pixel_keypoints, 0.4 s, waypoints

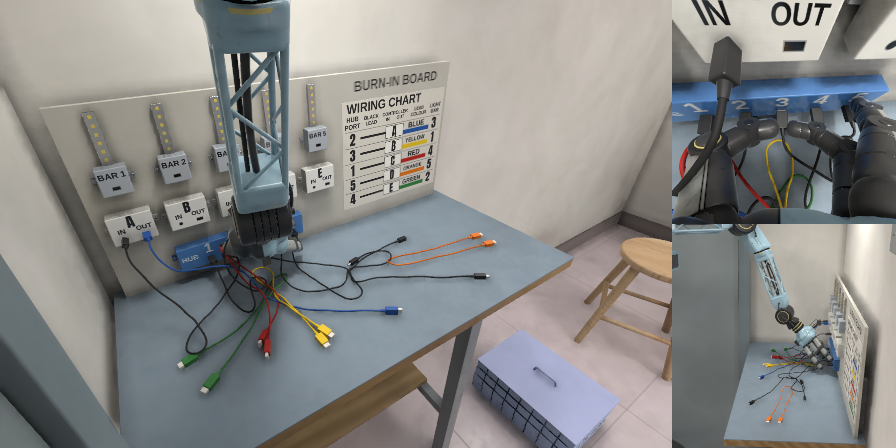R -186 51 795, -25 23 94, 92 -25 31, 8, tips 0 -18 159, 30 94 177, 0 13 161, -30 95 176. Camera 505, -3 -86 -51

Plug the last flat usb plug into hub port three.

R422510509416526510424524506t500524483i500499500m500464472r500499500
